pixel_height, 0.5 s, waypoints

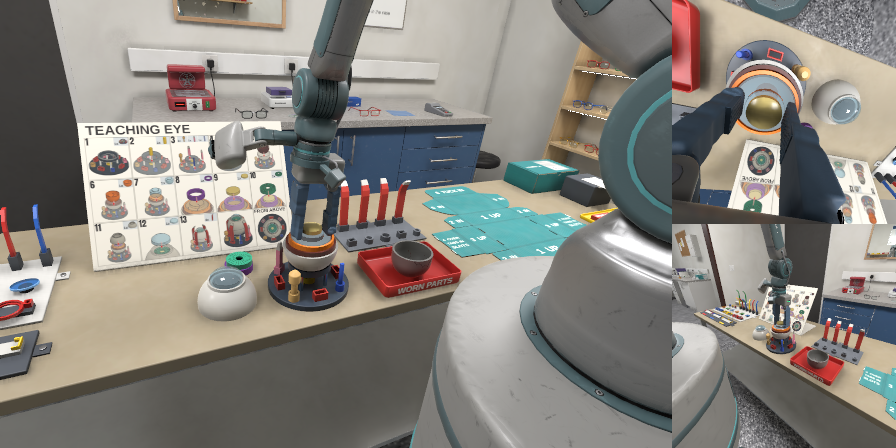R -41 350 643, -9 99 -4, -91 -10 -40, 49. Base. Camera 481, 4 46 89, 100 -8 0

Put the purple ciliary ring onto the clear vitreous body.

R286204179500500500508 B500500500
